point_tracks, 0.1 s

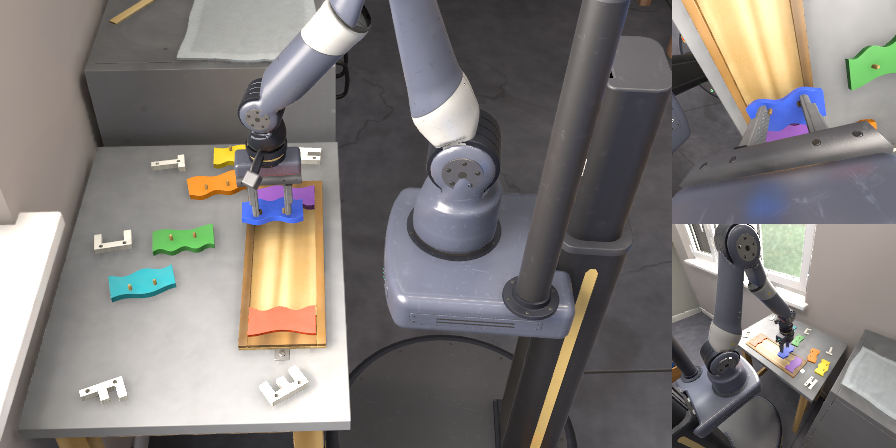R -115 -29 1452, 1 72 70, -100 6 -4, 46. Base. Camera 1921, 0 -71 -70
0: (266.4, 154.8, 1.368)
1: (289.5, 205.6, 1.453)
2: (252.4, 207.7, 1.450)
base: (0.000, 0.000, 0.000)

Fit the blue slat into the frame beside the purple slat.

0: (278.3, 152.4, 1.392)
1: (297.8, 202.9, 1.476)
2: (266.7, 203.8, 1.476)
